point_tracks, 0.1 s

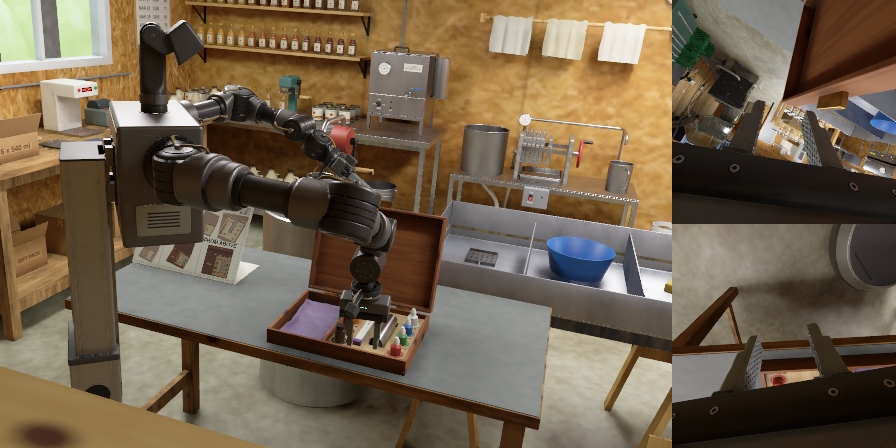R 62 275 1483, -4 91 41, -98 -11 15, 50. L 94 -108 1945, 74 66 -10, 17 -4 98, 41. Base. Camera 924, 6 -94 -32
0: (364.7, 296.1, 1.434)
1: (376.4, 342.4, 1.478)
2: (346.9, 338.1, 1.488)
10: (336.5, 162.3, 1.957)
11: (366.7, 188.0, 1.975)
12: (364.2, 187.7, 1.915)
base: (0.000, 0.000, 0.000)

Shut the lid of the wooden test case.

0: (366.9, 296.1, 1.432)
1: (378.4, 342.8, 1.475)
2: (348.8, 338.5, 1.486)
10: (342.3, 162.5, 1.984)
11: (373.0, 187.0, 1.995)
12: (369.4, 186.9, 1.936)
